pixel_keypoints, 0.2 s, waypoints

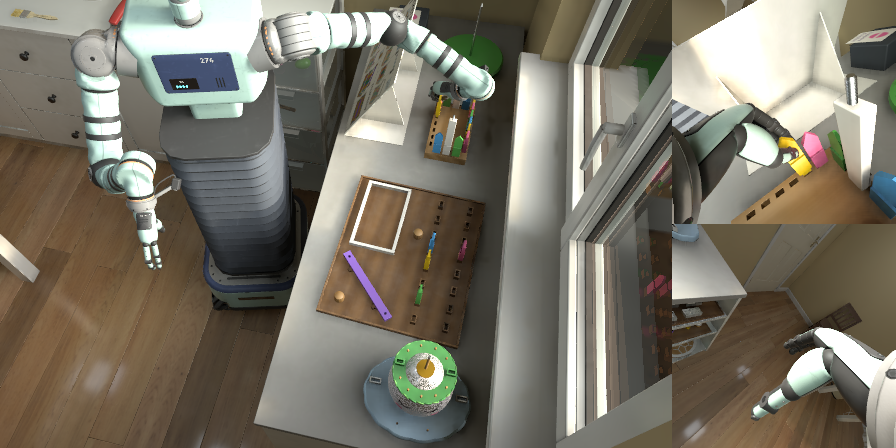R -424 56 1346, 3 52 85, 3 85 -52, 81, tips 13 -10 103, 18 89 104, 3 90 105. L 323 -393 1742, 8 20 98, 94 32 -14, 2, tips 13 -30 104, 17 -46 105, 4 -44 106. Base. Camera 1405, -3 -52 -85

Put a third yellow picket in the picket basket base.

R308495500t500500500 L606287503604313503600311502t500489496i500506498m500505497 B500500500
